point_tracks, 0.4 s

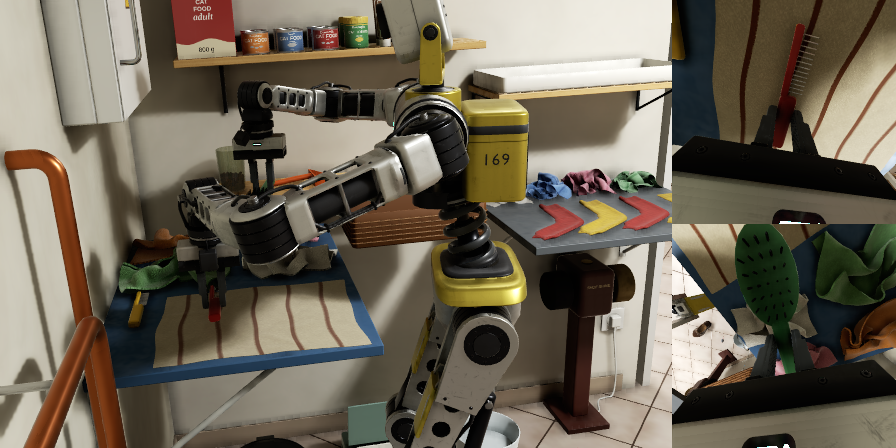R -163 -79 1525, 5 95 32, -99 2 10, 22. L -233 146 1294, 5 95 31, 99 -9 14, 21. Base. Camera 588, -5 -95 -31
0: (257.8, 135.0, 1.487)
1: (271.6, 187.6, 1.522)
2: (253.4, 188.1, 1.527)
10: (206.4, 240.2, 1.257)
11: (224.0, 298.1, 1.297)
12: (202.1, 300.5, 1.292)
base: (0.000, 0.000, 0.000)

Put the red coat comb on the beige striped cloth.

0: (257.8, 134.9, 1.487)
1: (269.6, 187.5, 1.523)
2: (255.4, 187.9, 1.526)
10: (222.4, 243.9, 1.283)
11: (237.2, 300.9, 1.322)
12: (220.6, 302.8, 1.318)
